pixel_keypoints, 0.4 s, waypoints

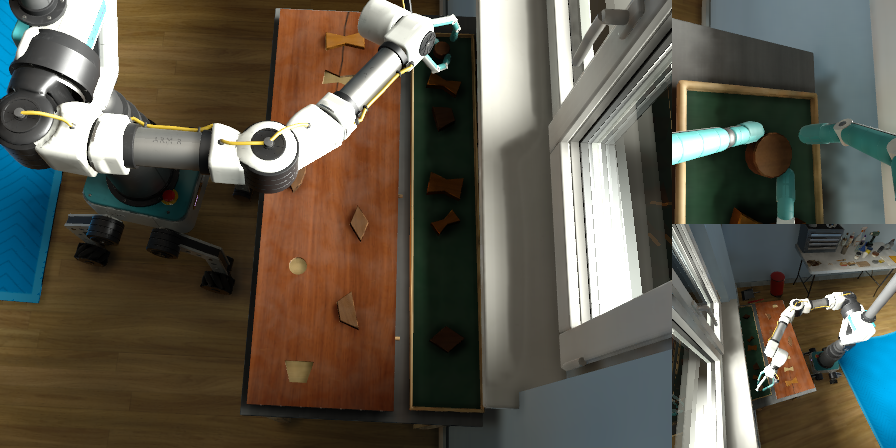R 242 -397 1523, 53 -8 84, 79 41 -46, 35, tips 0 -25 199, 18 10 198, -21 14 200. Base. Camera 1377, 0 -31 -95

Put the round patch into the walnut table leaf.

R565251462582258462597267467t500504499i501500500m504494499 B500500500
